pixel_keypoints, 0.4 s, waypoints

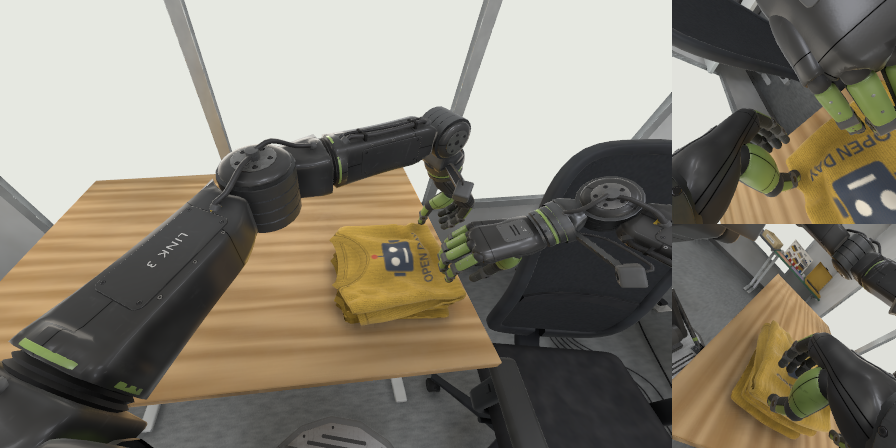R 234 95 477, -25 63 73, -97 -12 -23, 40, tips 15 19 124, 21 74 125, 4 74 125, -13 75 122, -28 77 109. L 220 -6 577, -26 59 76, -96 -12 -24, 40, tips 15 -19 124, 21 -74 125, 4 -75 125, -13 -75 122, -27 -77 109. Base. Head 8 45. Camera 532, 0 -71 -71

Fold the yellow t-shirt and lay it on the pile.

R689480395655553414626548431t500500500i500500500m500500500r500500500l500499500 L615395397575465426604462422t500500500i500500500m500499500r500501500l499501500 B500500500
